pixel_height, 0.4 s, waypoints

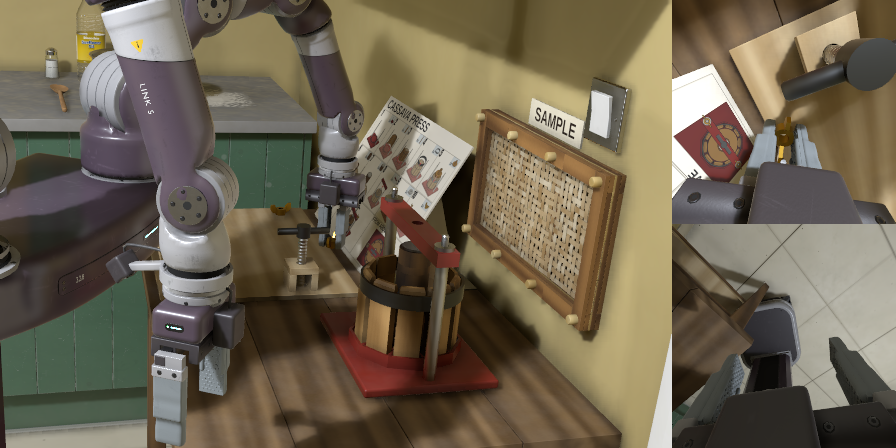R -110 482 804, 0 100 0, -26 0 -96, 94. L 33 553 1514, 0 100 1, -96 0 29, 20. Base. Camera 624, 2 33 94, 100 -7 0

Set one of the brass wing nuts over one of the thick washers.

R192404142500500500500 L345196167500488501480 B500500500
